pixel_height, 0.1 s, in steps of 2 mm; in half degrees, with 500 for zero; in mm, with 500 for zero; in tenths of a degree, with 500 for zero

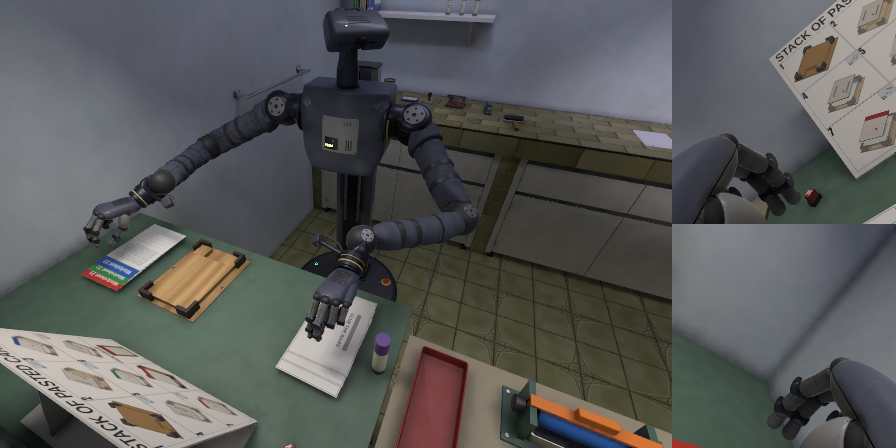R -640 582 669, -39 82 -42, -56 -58 -60, 16, tips 15 31 124, 24 63 125, 6 62 125, -10 40 66, -21 39 60. L -34 579 387, -24 81 -53, 34 58 74, 17, tips 15 -31 124, 24 -63 125, 6 -62 125, -10 -40 66, -21 -39 60. Base. Camera 1506, 0 61 79, 100 -1 0

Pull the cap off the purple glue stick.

R090258452497500504499i500499499m500500500r500500500l500500500 L307356452495500502499t500500500i499501500m501500501r500500500l500500500 B500500500
